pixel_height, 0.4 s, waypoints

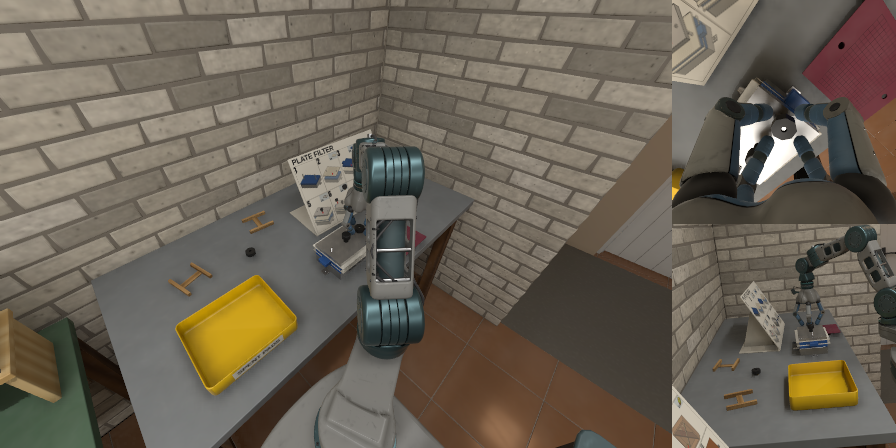R 81 600 669, 0 100 0, 63 0 -78, 47, tips 0 -33 158, 33 0 157, 0 33 157, -33 0 157. Base. Camera 705, 0 66 75, 100 0 0

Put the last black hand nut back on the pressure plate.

R347214143500459500499t500500500i500500500m500500500r499500500 B500500500
